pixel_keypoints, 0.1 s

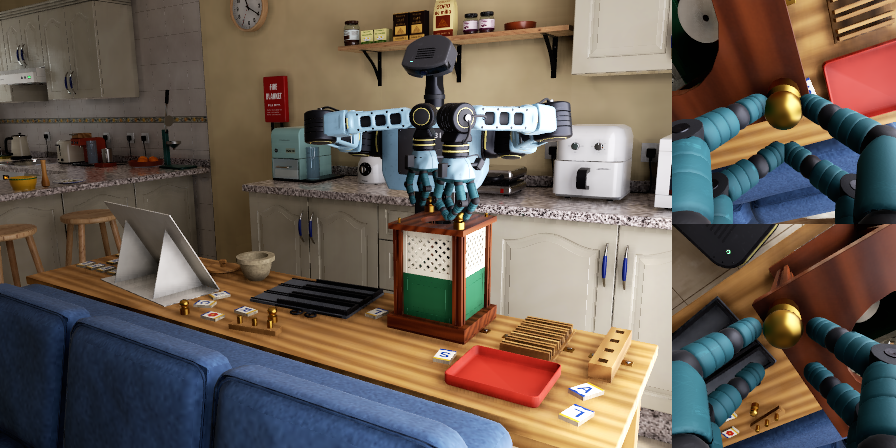R 234 -64 1550, 3 98 21, 41 18 -90, 29, tips 19 -23 131, 19 23 131, -19 23 131, -19 -23 131. L 272 -19 1328, 2 98 20, 58 15 -80, 18, tips 19 17 130, 19 -18 130, -19 -5 126, -19 5 126. Base. Camera 556, -2 -98 -20

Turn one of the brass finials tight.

R586396500582461497590464502t500504500i500496500m500495500r500504500 L616408500619487505612484496t500476488i503538475m500524483r500476483 B500500500
